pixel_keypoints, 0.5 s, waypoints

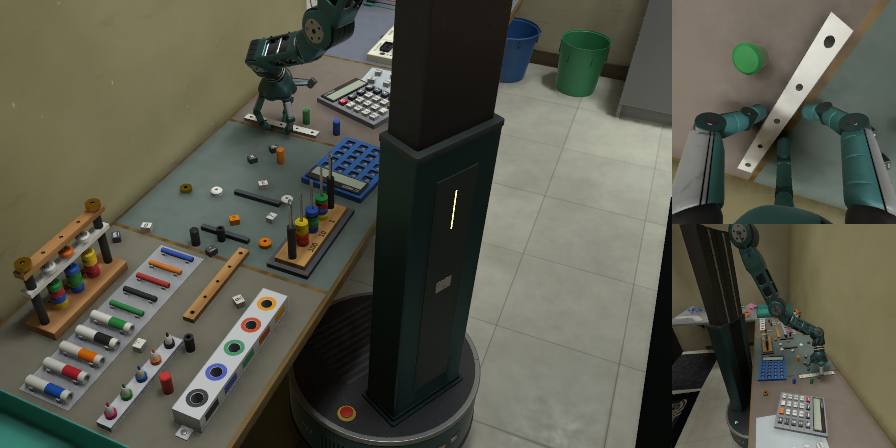R -152 -268 1893, 0 77 63, -42 58 -70, 48, tips 0 -32 152, 28 16 153, -28 16 152. Base. Camera 1008, 0 -77 -63

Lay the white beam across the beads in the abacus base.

R441292500446348493441354508t500518495i479488492m521488492 B500500500
